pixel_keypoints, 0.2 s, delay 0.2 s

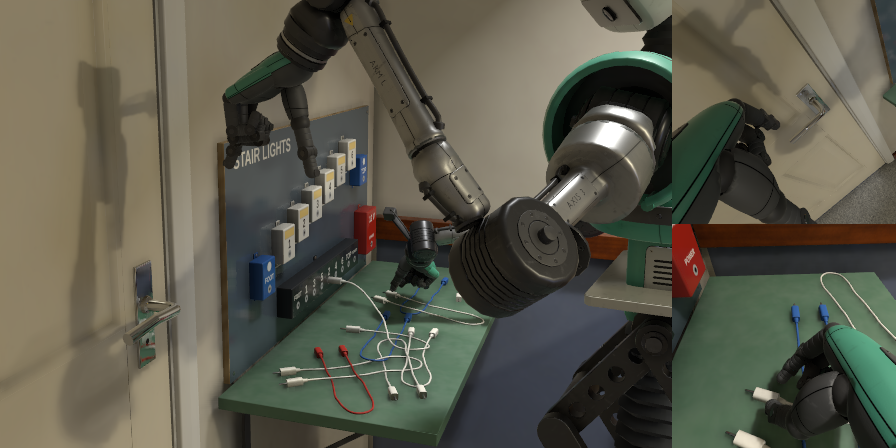R 146 140 1838, -46 70 54, 63 -17 76, 9, tips 15 29 124, 15 63 125, 7 44 74, -10 40 66, -21 39 59. L -79 -71 938, -1 97 23, 86 12 -49, 72, tips 15 12 123, 15 -106 124, 6 -44 74, -10 -40 66, -21 -39 60. Base. Camera 1389, 1 -97 -23

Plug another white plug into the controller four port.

R584548507552603505561598508t500499500i500502500m500500500r500500500l500500500 L431254500463413501402405499t500500500i500500500m500500500r500500500l501501501 B500500500
